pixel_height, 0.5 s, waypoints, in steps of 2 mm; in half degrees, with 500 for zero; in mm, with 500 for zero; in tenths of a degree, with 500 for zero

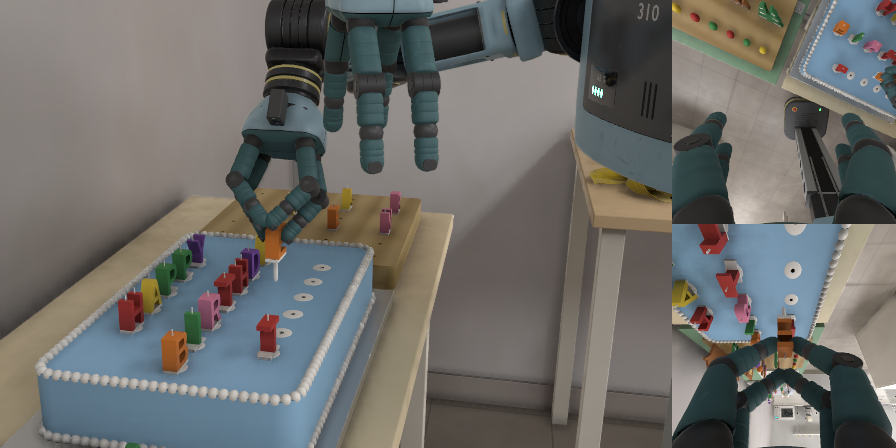R -62 265 802, -12 81 -57, 98 0 -21, 7, tips 19 -11 130, 19 13 130, -19 5 128, -19 -5 128. L 30 130 608, 0 100 0, -20 0 98, 112, tips 19 66 131, 19 -66 131, -19 -66 131, -19 66 131. Base. Camera 1314, 0 31 95, 100 -1 0

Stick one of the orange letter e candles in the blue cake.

R277257512499500500493t500519490i500468480m500476485r500524484 L375131592500500500500 B500500500
